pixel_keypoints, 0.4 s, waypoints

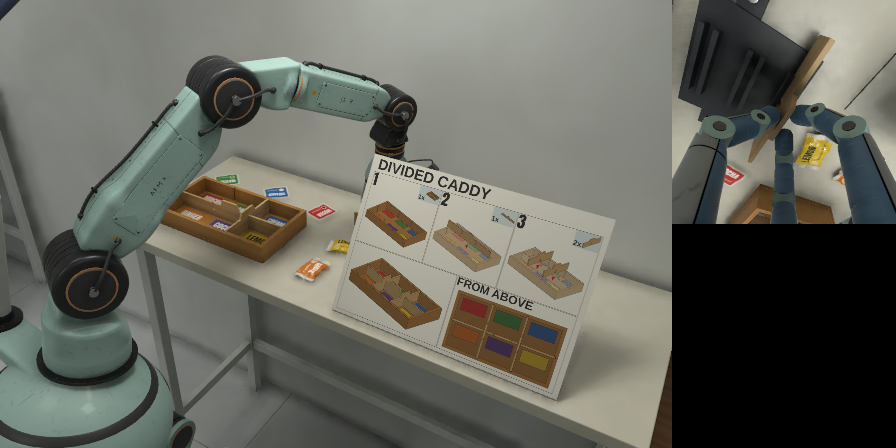R 107 -16 1366, -1 83 55, -51 47 -72, 14, tips 0 -13 147, 13 7 147, -14 8 147. Base. Camera 1647, 1 -83 -55

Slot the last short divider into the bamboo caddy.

R551414500551484496546491503t500502500i498499499m508495500 B500500500
